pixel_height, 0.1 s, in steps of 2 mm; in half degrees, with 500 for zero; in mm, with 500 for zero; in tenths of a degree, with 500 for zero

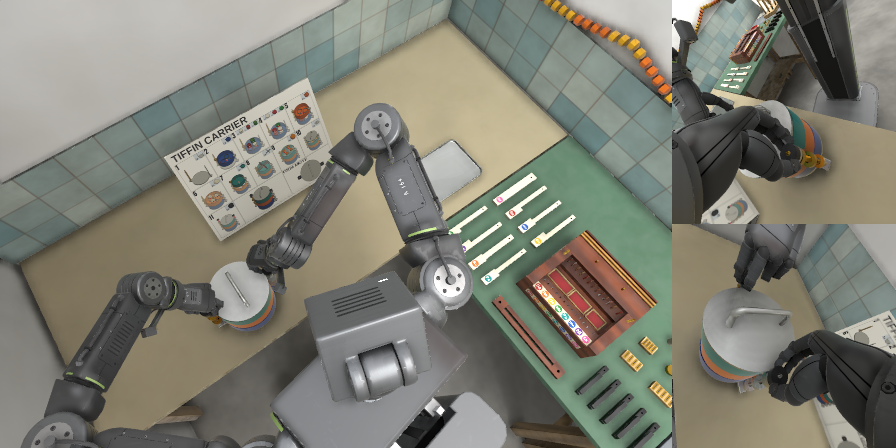R -166 1057 307, 12 99 -4, -95 13 28, 21, tips 12 23 104, 21 56 105, 5 56 104, -9 36 47, -18 35 43. L -306 1057 207, -12 99 -1, -99 -12 -9, 20, tips 14 -22 105, 21 -53 106, 5 -55 105, -8 -36 47, -19 -36 42. Base. Camera 2026, 0 93 37, 100 0 0

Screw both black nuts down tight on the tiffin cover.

R266268485501535501485t501510498i498494498m500496499r500500500l501499501 L204309485499529501485t498489498i498507498m500506498r500500500l500500500 B500500500
